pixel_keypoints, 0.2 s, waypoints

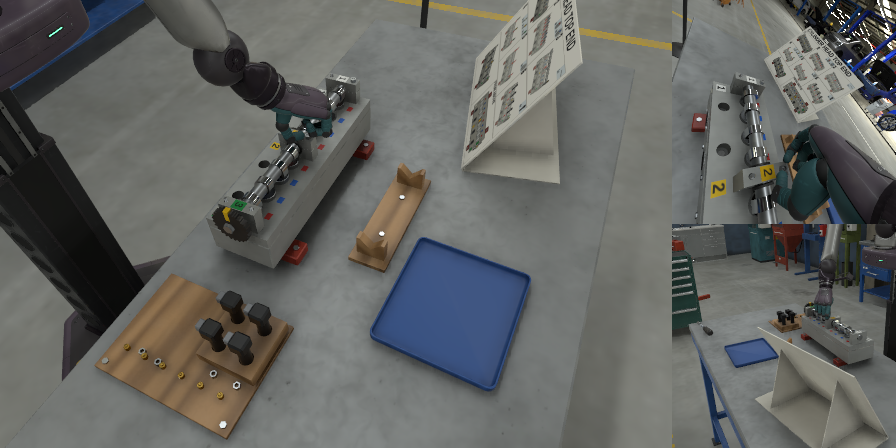R -48 -152 871, 7 63 77, 90 -37 22, 5, tips 18 33 107, 18 61 108, 7 43 74, -10 40 66, -22 39 60. Base. Camera 1568, -5 -64 -76

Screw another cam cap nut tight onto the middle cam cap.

R465285496469375496478368498t500500500i500500500m500500500r500500500l500500500 B500500500
